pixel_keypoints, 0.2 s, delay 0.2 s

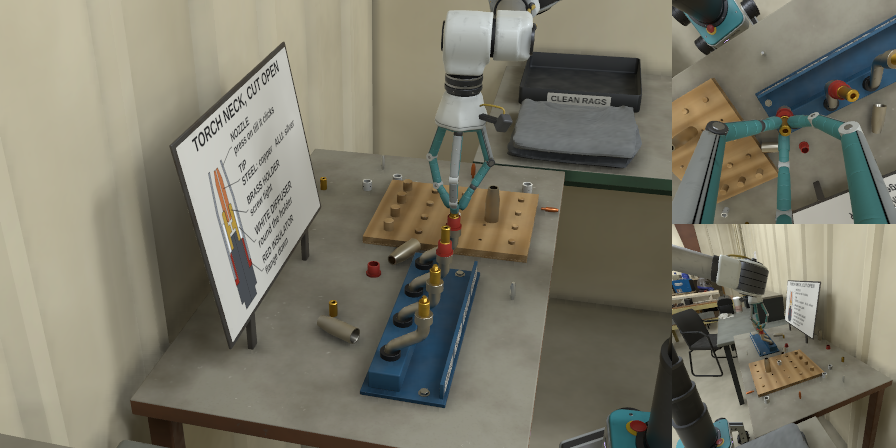R 204 -34 1509, 1 88 48, -96 14 -23, 10, tips 0 -9 200, 10 6 199, -11 6 199. Base. Camera 869, -2 -88 -48

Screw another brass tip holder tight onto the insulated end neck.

R621375497622474492613468506t500508497i485493494m514492494
